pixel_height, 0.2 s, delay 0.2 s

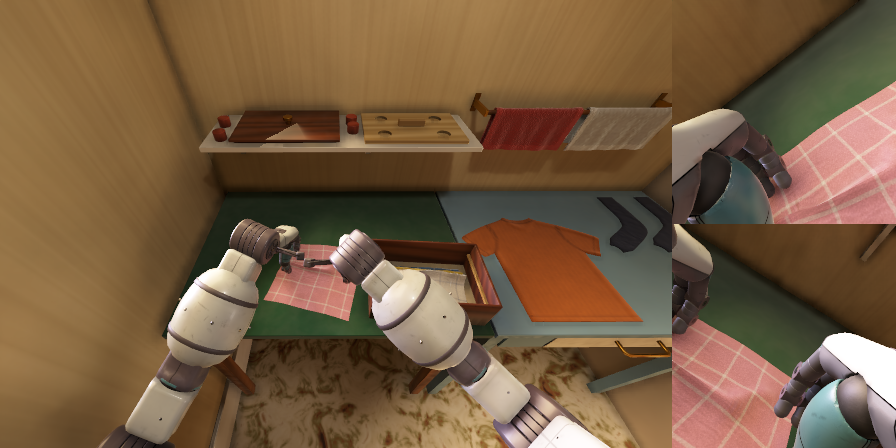R 36 627 425, 1 100 1, 12 -1 99, 33, tips 21 31 153, 30 84 154, 6 85 155. L -142 657 486, 0 100 1, -13 1 -99, 48, tips 22 -24 153, 30 -92 154, 6 -93 154. Base. Head 0 46. Camera 682, 0 72 70, 100 0 0

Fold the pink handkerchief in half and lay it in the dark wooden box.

R347269056500500500501t500500500i500500500 L289262026500500500490t500493500i500507500m500506500 B500500500
